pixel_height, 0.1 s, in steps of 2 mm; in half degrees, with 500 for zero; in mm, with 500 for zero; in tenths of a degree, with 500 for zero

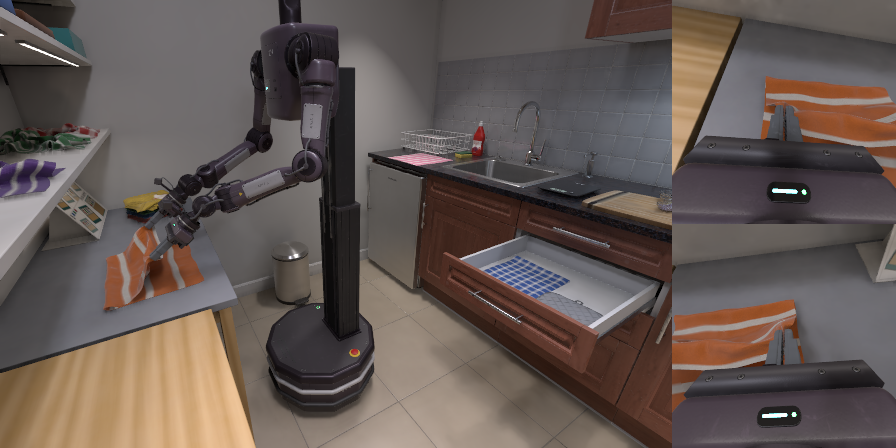R -705 459 1106, -67 60 -43, -52 3 86, 2. L -558 459 866, -69 61 -39, -52 -4 86, 2. Base. Camera 1356, -1 39 92, 100 2 0

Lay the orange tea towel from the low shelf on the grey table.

R156227440502500497498 L164258439501500497499 B500500500
